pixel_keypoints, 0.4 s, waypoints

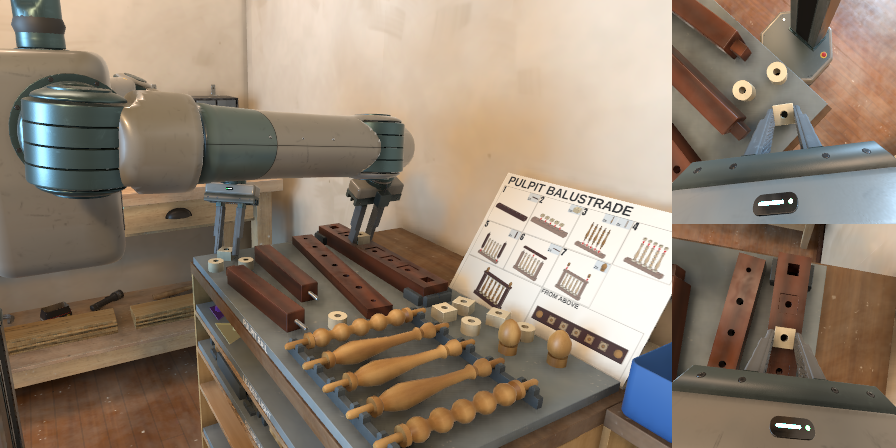R 64 30 1314, -21 78 59, 87 -13 48, 37. L -273 65 1293, -8 99 -8, -99 -7 14, 35. Base. Camera 497, 3 -95 -30

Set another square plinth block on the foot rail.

R536456499513516497535510501 L395463499382533498399535499 B500500500
